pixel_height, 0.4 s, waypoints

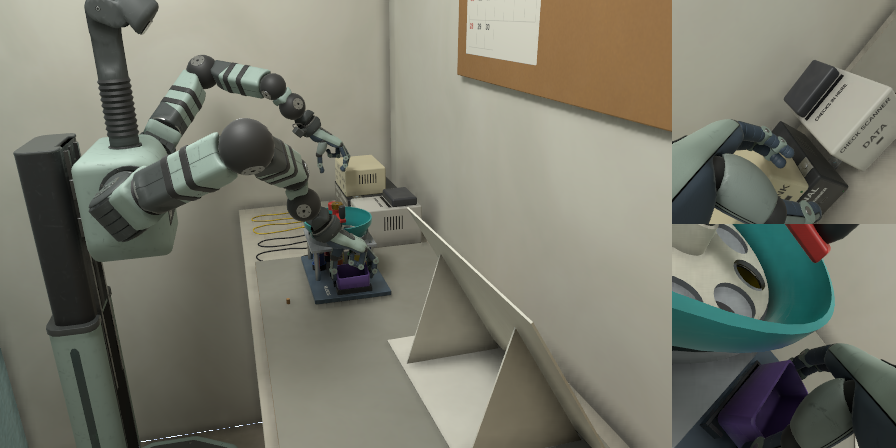R 11 556 1178, 1 100 1, 99 -1 17, 66, tips 11 -1 104, 19 77 105, 5 77 105, -8 36 47. L -29 424 1588, 1 100 0, -99 1 -17, 45, tips 12 -10 105, 20 -68 105, 6 -68 105, -9 -34 55. Base. Camera 620, -2 35 94, 100 5 0

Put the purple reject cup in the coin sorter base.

R352272065500500501485t502516501i501493501m500496500r500500500 L332167196500500500501t500500500i500500500m500500500r500500499 B500500500
